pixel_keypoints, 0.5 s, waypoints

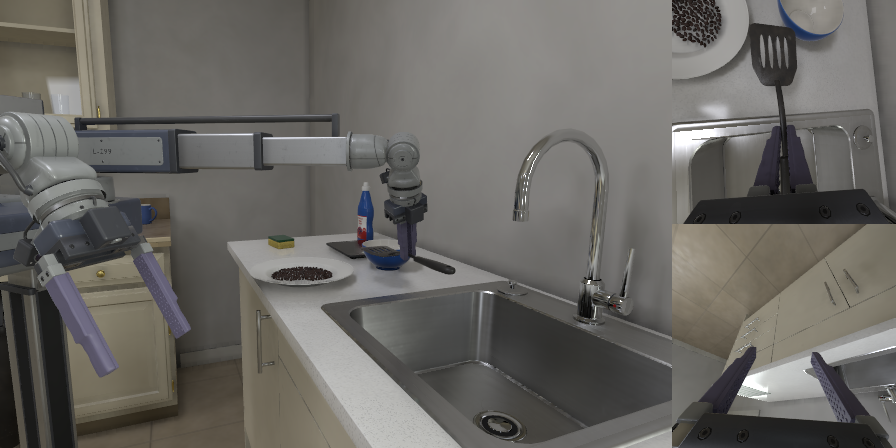R -191 117 417, 52 85 -10, 40 -14 91, 80. L 158 63 919, 13 84 53, 89 -34 32, 9. Camera 308, 0 -99 -15

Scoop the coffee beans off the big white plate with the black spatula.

R254520500264705500346646500 L508476461521552448513556450
